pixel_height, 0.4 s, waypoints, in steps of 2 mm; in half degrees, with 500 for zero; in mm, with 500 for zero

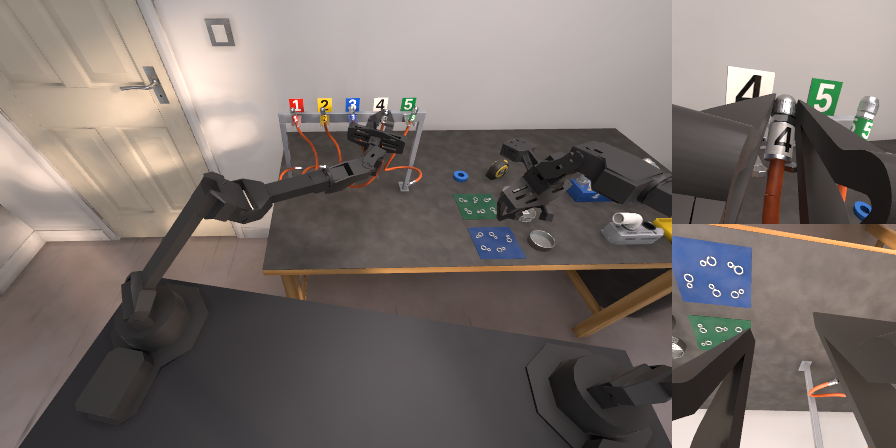R 393 467 442, -8 96 28, -91 4 -41, 40. L 135 379 725, 34 -19 92, 94 8 -33, 14. Camera 1504, 0 75 66, 100 0 0

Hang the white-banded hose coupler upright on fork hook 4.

R506212518500500500499 L385117563499499501495
